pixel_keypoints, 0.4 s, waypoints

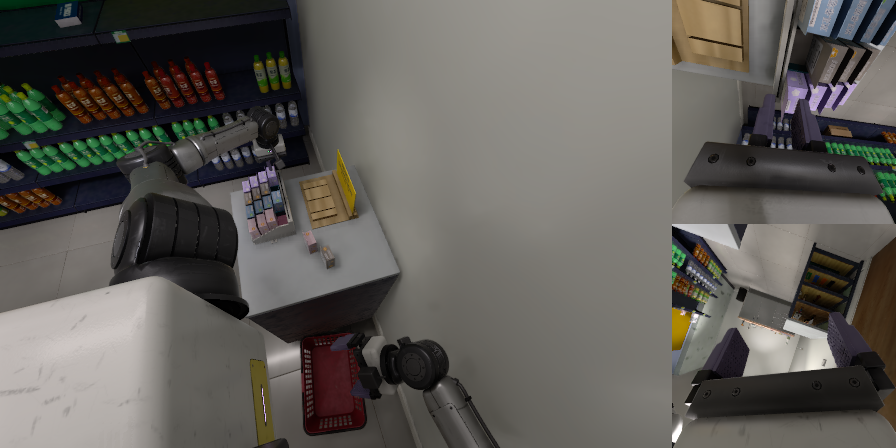R 29 310 576, -74 34 58, 41 91 -1, 94. L -216 -211 925, -1 50 87, -96 25 -15, 22. Base. Head 74 60. Camera 894, 0 -50 -87

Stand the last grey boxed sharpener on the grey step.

R560707500 L450415421450455429462449431 B500500500
